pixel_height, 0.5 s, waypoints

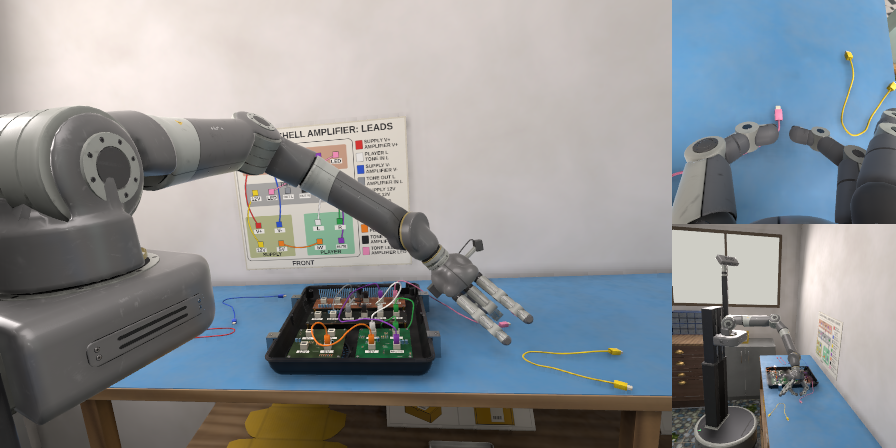R 333 399 806, 66 75 -7, 3 -12 -99, 12, tips 0 -19 158, 30 124 158, 0 17 160, -30 125 157. Base. Camera 437, -2 19 98, 100 8 0

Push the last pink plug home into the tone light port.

R500317023499500498501t500500500i500501499m500500500r500500500 B500500500
